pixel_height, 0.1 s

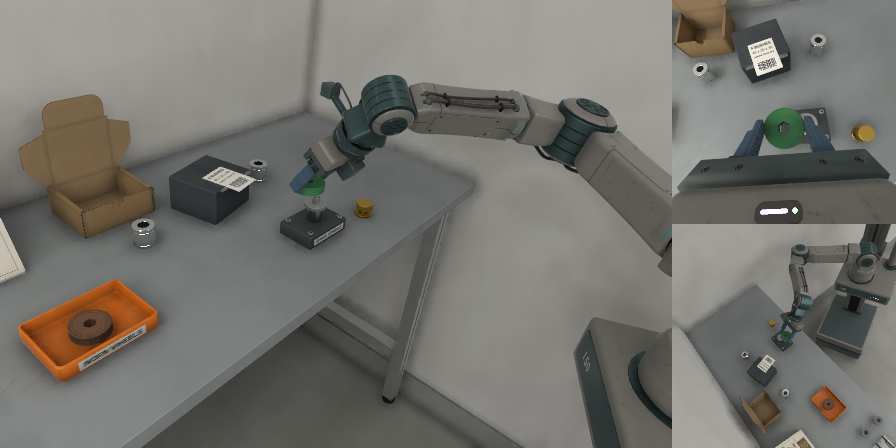R 5 438 809, -46 81 37, 64 1 77, 57. Camera 575, 7 54 84, 99 -12 0

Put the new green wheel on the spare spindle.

R318171134500499500490
